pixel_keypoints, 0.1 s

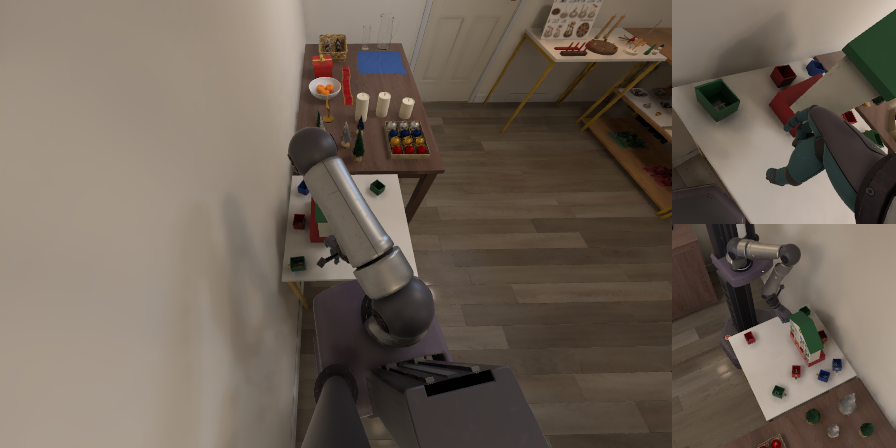R -18 121 919, -6 55 83, -45 -76 47, 46, tips 15 6 125, 15 88 125, 7 44 74, -10 40 66, -21 39 59. Base. Camera 935, 0 -50 -87

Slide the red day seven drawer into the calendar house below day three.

R475523500486553500476533505t500500500i500501500m500500500r500500500l500500500 B500500500
